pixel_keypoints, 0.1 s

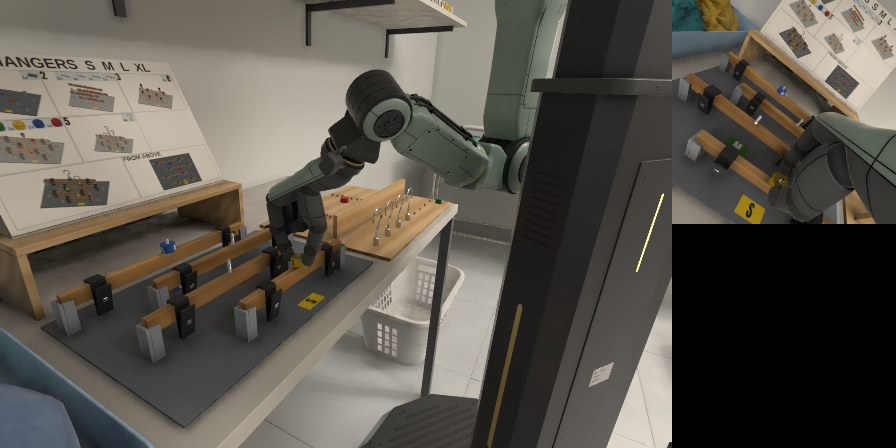R -61 47 600, 0 93 36, -85 -19 48, 7, tips 20 38 149, 21 74 151, 9 53 76, -13 52 67. Base. Camera 346, 2 -93 -36

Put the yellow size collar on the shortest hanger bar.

R459437502466546504457542499t501511497i502487496m500500500r500500500 B500500500
